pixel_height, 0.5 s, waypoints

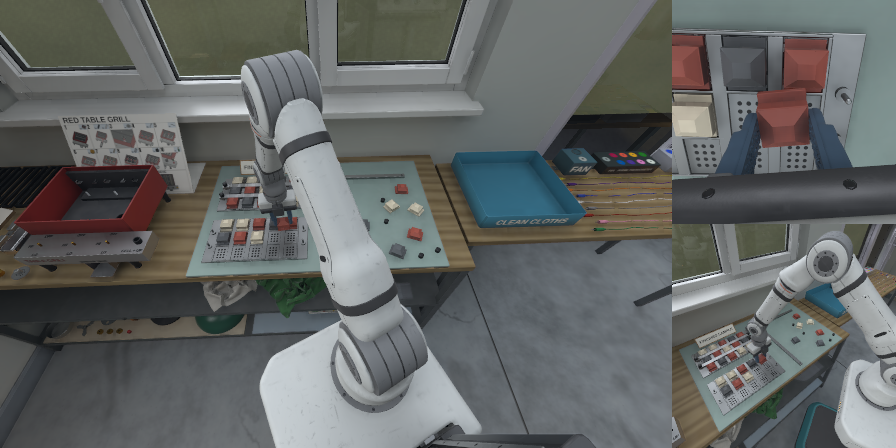R -179 713 570, 1 100 1, 99 -1 16, 39. Base. Head -27 52. Camera 793, 0 79 62, 100 0 0

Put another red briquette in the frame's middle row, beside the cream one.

R270226074499514501490 B500500500
